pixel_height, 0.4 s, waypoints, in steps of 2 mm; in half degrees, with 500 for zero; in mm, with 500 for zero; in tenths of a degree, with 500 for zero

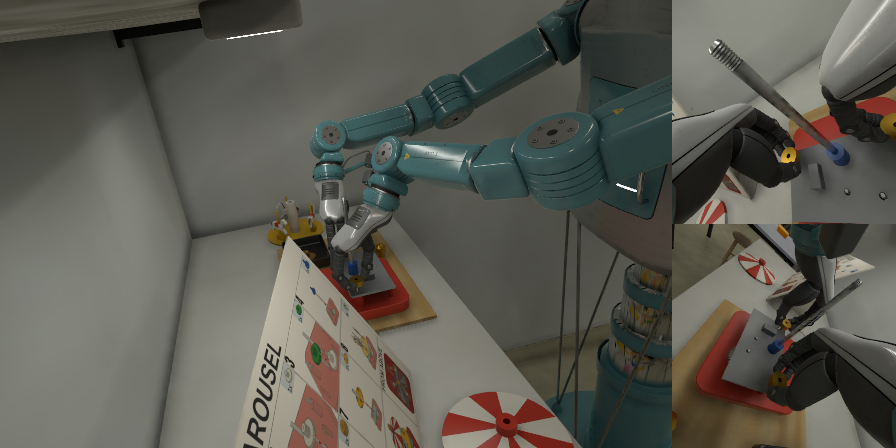R -47 450 812, 0 100 1, -11 1 -99, 19, tips 15 30 124, 24 63 125, 6 63 126. L -20 449 691, 0 100 0, 81 0 59, 18, tips 15 -30 124, 24 -63 125, 7 -62 125. Base. Camera 1338, -6 44 90, 99 13 0

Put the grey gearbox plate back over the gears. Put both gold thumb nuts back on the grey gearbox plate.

R340250441500500500485t500508498i500498499m500495498 L356280441500500500485t501489497i499506498m500505498 B500500500
